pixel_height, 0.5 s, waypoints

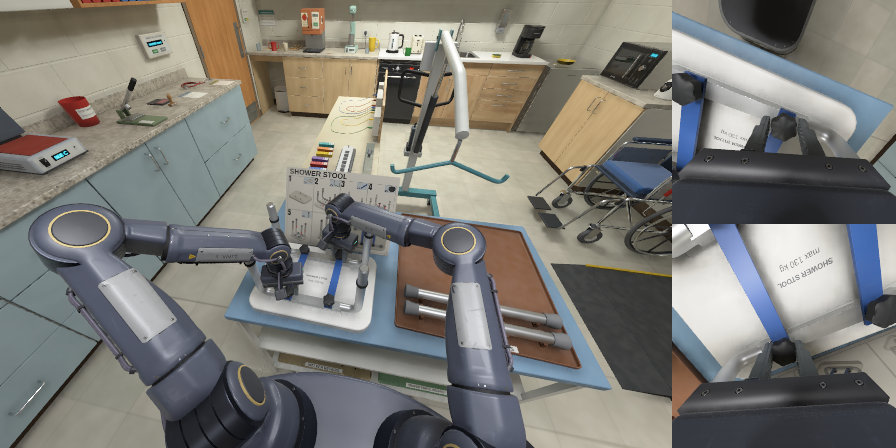R 14 656 489, 0 100 0, -85 0 52, 30. L -149 655 350, 0 100 0, -99 0 -10, 40. Base. Camera 728, 0 71 70, 100 0 0

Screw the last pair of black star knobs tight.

R339254072500628500470 L287291072500372500500 B500500500
